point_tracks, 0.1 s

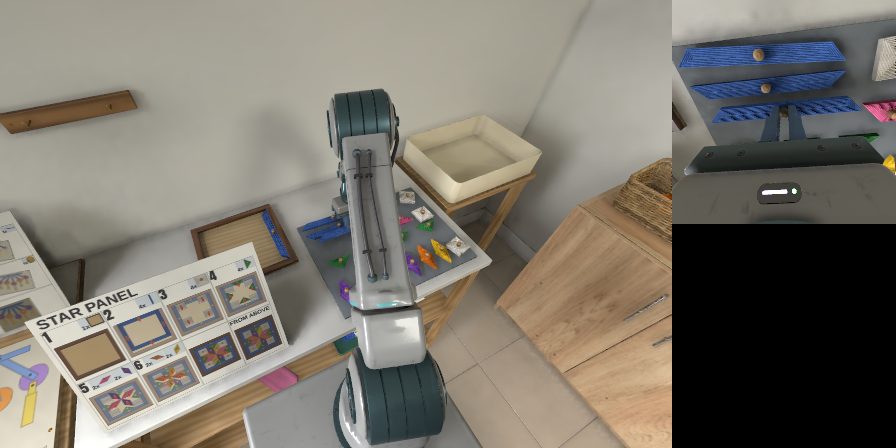R 46 1 996, 0 66 75, 90 -32 28, 11. Base. Camera 798, 0 -66 -75
0: (350.6, 196.7, 0.906)
1: (344.9, 225.0, 0.992)
2: (353.5, 221.8, 1.001)
base: (0.000, 0.000, 0.000)

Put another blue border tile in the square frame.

0: (339.9, 195.1, 0.880)
1: (336.5, 223.8, 0.967)
2: (342.4, 221.7, 0.973)
